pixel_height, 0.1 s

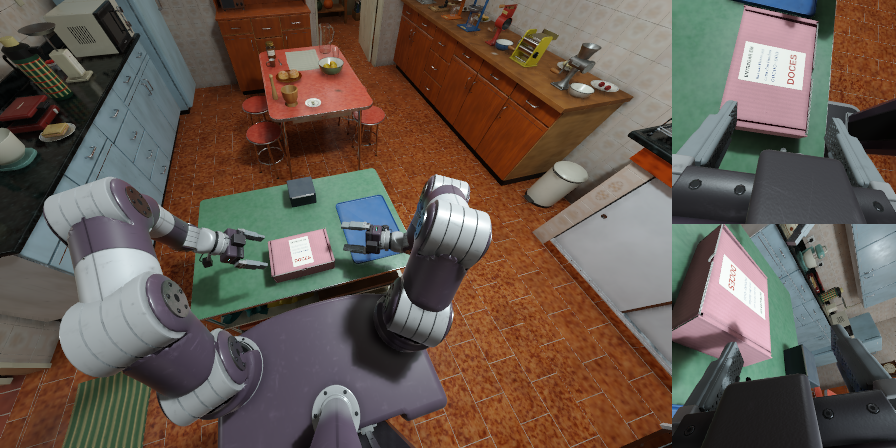R 36 697 397, -96 17 20, -9 -94 33, 94. L -248 672 327, 66 73 17, 26 0 -97, 94. Base. Camera 852, 0 84 54, 100 0 0

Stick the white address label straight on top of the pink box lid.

R345236156 L259251181499500500500 B500500500
